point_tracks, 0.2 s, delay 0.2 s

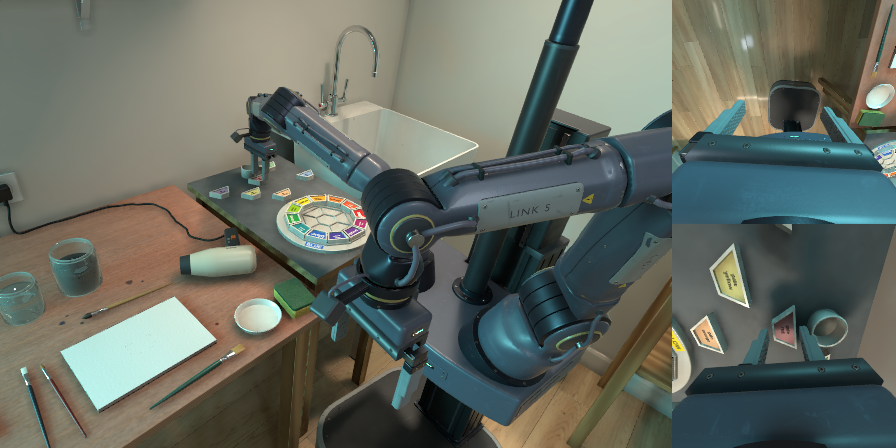R -252 -169 1452, -10 83 55, -72 -44 54, 44. L 41 173 550, -10 83 55, -60 -49 63, 110. Base. Camera 720, 10 -83 -55
0: (259.2, 138.3, 1.386)
1: (265.2, 175.8, 1.435)
2: (253.2, 168.6, 1.469)
10: (382.9, 289.8, 0.484)
11: (336.6, 327.5, 0.591)
12: (403.6, 399.4, 0.509)
base: (0.000, 0.000, 0.000)

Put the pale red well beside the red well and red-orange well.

0: (259.6, 143.5, 1.396)
1: (263.9, 179.7, 1.448)
2: (254.4, 173.8, 1.475)
10: (383.2, 290.0, 0.484)
11: (336.7, 327.6, 0.591)
12: (403.7, 399.6, 0.509)
